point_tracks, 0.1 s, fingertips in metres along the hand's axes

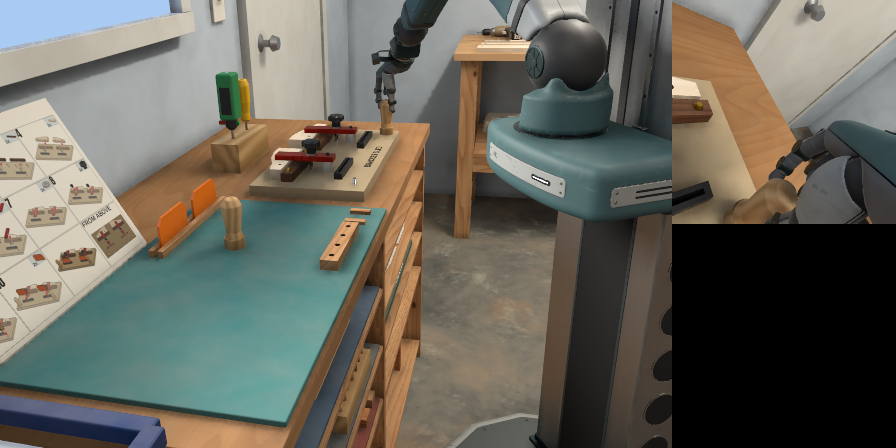R 132 -309 1694, 3 91 42, -29 -40 87, 12, tips 7 29 125, 25 69 125, 6 44 72. Base. Camera 1284, -3 -92 -39
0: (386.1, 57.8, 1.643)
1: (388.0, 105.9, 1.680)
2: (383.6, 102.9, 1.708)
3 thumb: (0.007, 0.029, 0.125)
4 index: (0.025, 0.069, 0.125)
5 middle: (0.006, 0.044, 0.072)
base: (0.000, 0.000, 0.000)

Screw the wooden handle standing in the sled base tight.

0: (386.3, 57.6, 1.643)
1: (387.3, 105.2, 1.685)
2: (384.5, 103.4, 1.703)
3 thumb: (0.020, 0.047, 0.119)
4 index: (0.018, 0.054, 0.121)
